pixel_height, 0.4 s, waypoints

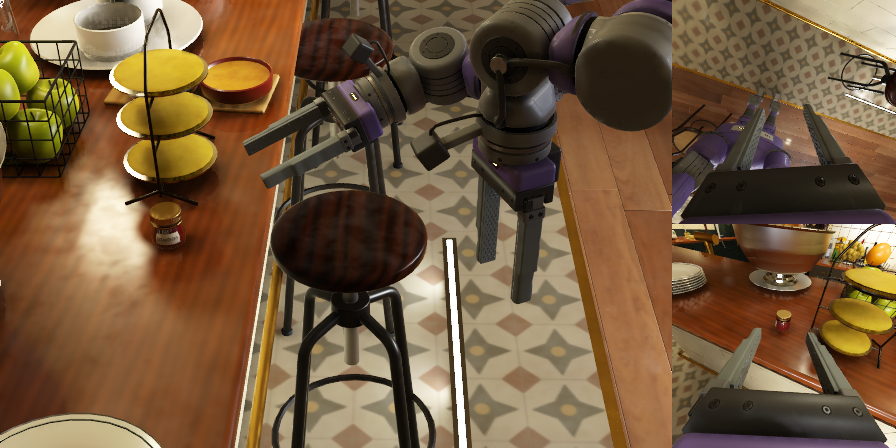R -103 679 1073, -89 33 -31, -33 0 94, 66. L 143 647 820, 0 100 0, -38 0 92, 56. Camera 761, -2 58 81, 100 3 0

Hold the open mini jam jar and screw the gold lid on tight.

done
